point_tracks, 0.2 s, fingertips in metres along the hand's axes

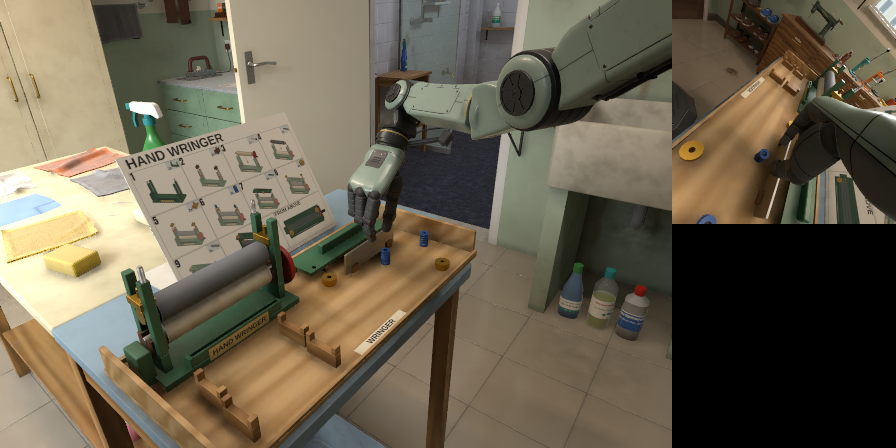R 87 10 910, 4 89 45, -64 37 -68, 18, tips 20 31 149, 20 82 150, 8 53 89, -13 48 80. Base. Camera 1282, -4 -89 -45
0: (378.5, 172.1, 0.856)
1: (383.4, 224.7, 0.923)
2: (372.7, 231.6, 0.897)
3 thumb: (0.020, 0.031, 0.149)
4 index: (0.020, 0.082, 0.150)
5 middle: (0.008, 0.053, 0.089)
6 ring: (-0.013, 0.048, 0.080)
base: (0.000, 0.000, 0.000)

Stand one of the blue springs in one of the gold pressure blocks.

0: (382.4, 182.9, 0.860)
1: (387.0, 234.5, 0.927)
2: (376.4, 241.7, 0.901)
3 thumb: (0.020, 0.030, 0.149)
